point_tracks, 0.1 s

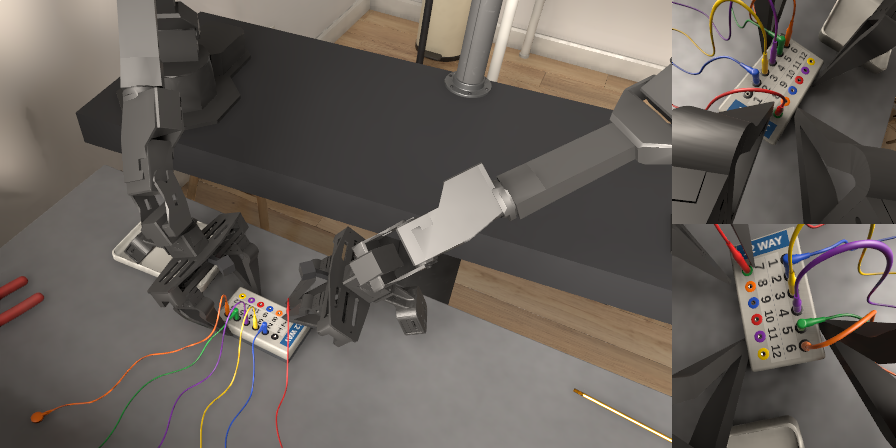R -126 111 789, 42 78 45, -45 62 -64, 66. L -53 109 770, -68 44 58, 14 -71 69, 21. Camera 1463, 4 -70 -71
0: (188.3, 237.3, 0.734)
1: (255.4, 286.1, 0.816)
2: (218.7, 333.0, 0.761)
10: (360.6, 272.2, 0.700)
11: (296.3, 296.2, 0.784)
12: (290.4, 322.4, 0.756)

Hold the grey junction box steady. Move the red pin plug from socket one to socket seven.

0: (188.5, 237.1, 0.734)
1: (255.5, 286.0, 0.816)
2: (218.8, 332.9, 0.761)
10: (361.5, 275.0, 0.697)
11: (296.7, 299.2, 0.781)
12: (291.1, 325.4, 0.753)
